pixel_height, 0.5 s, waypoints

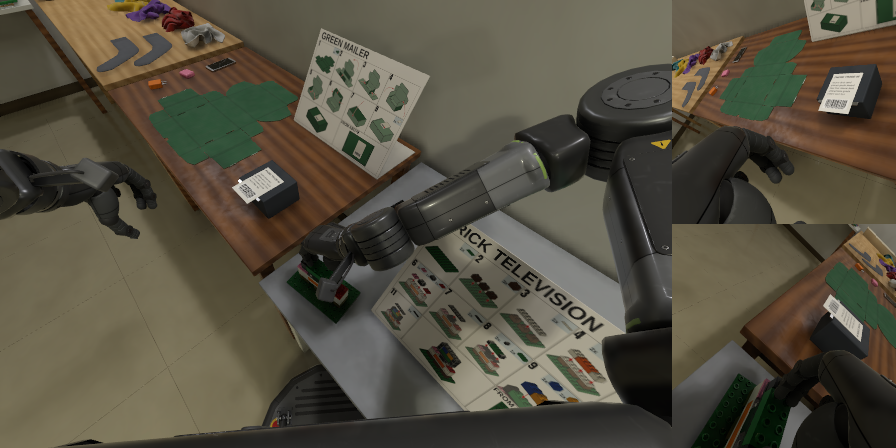R -25 515 261, -1 100 0, -77 0 63, 46, tips 15 16 124, 23 76 125, 6 77 125, -10 40 66, -22 39 60. L -324 354 272, 0 100 0, 8 0 -100, 44, tips 15 -17 124, 24 -76 125, 6 -76 125, -10 -40 66, -22 -40 59. Base. Camera 635, 0 81 59, 100 0 0

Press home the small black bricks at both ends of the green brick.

R317261126505500506500t500502500i501502501m500501500r500500500l500500500 L138214280500500500501t500500500i500500500m500499500r500500500l500500499 B500500500
